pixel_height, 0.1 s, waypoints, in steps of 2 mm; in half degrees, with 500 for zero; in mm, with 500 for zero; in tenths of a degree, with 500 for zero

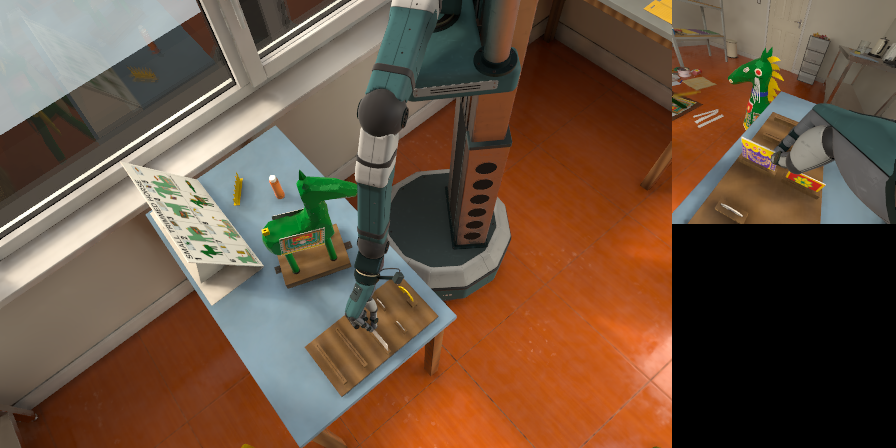R -96 1307 384, 28 89 -37, -79 -1 -61, 0, tips 15 40 124, 17 51 125, 7 44 71. Base. Camera 2108, -13 88 47, 99 14 0

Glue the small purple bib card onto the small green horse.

R370325405501501500500t501511496i502490496m500500498
